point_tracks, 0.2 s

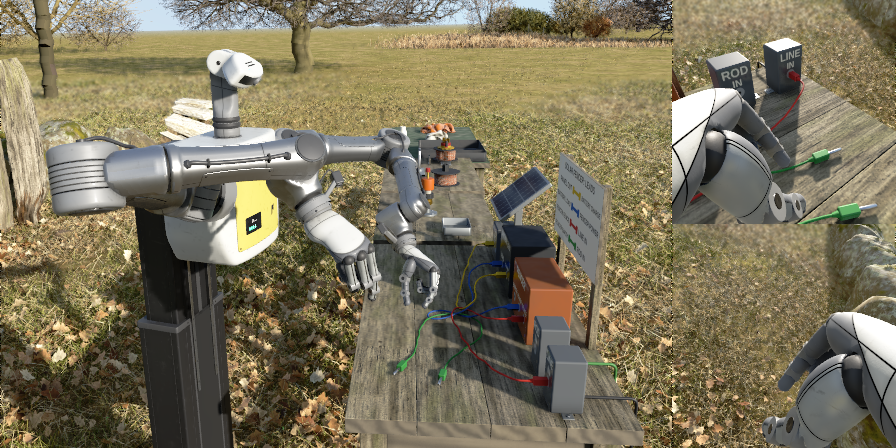R 46 112 1124, 22 88 43, 60 22 -77, 17, tips 15 28 134, 16 74 136, 7 47 80, -11 43 71. L 202 194 1633, -21 96 -21, -91 -11 40, 17, tips 15 -27 134, 16 -74 135, 7 -47 80, -11 -44 71. Base. Camera 812, -2 -96 -29
0: (346.6, 227.0, 1.073)
1: (354.8, 284.6, 1.138)
2: (368.1, 290.9, 1.110)
3: (0.015, 0.028, 0.134)
4: (0.016, 0.074, 0.136)
5: (0.007, 0.047, 0.080)
6: (-0.011, 0.043, 0.071)
10: (423.9, 254.3, 1.658)
11: (408.3, 299.2, 1.640)
12: (422.4, 301.6, 1.625)
13: (0.015, -0.027, 0.134)
14: (0.016, -0.074, 0.135)
15: (0.007, -0.047, 0.080)
16: (-0.011, -0.044, 0.071)
base: (0.000, 0.000, 0.000)

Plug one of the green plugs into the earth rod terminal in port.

0: (346.6, 227.3, 1.073)
1: (354.9, 284.8, 1.138)
2: (368.1, 291.1, 1.110)
3: (0.015, 0.027, 0.134)
5: (0.007, 0.047, 0.079)
10: (423.3, 273.6, 1.652)
11: (405.8, 318.2, 1.632)
12: (419.6, 321.0, 1.615)
13: (0.015, -0.028, 0.135)
14: (0.016, -0.074, 0.134)
